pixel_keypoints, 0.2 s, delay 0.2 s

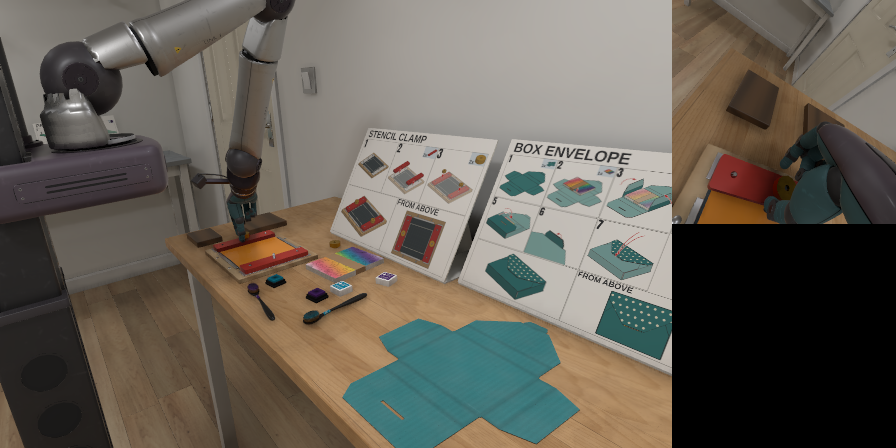R -249 25 1181, 6 95 32, -37 -27 89, 21, tips 15 22 125, 15 72 125, 6 43 74, -10 40 66, -21 39 59. Base. Camera 419, -8 -94 -32

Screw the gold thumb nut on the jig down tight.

R400445499413513509402512490t500500500i500500500m500500500r500500500l500500500 B500500500
